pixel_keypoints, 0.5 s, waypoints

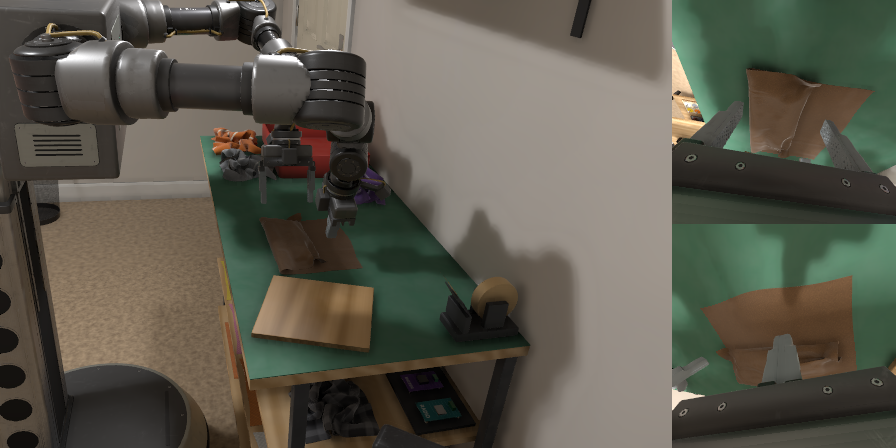R -9 16 1224, -16 70 70, 21 72 -67, 0. L -112 -61 1317, 0 99 14, 97 -4 26, 97. Base. Camera 608, 8 -89 -44

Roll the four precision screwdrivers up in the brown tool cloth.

R517482494504525502506538504 L448402463476482466421484464 B500500500
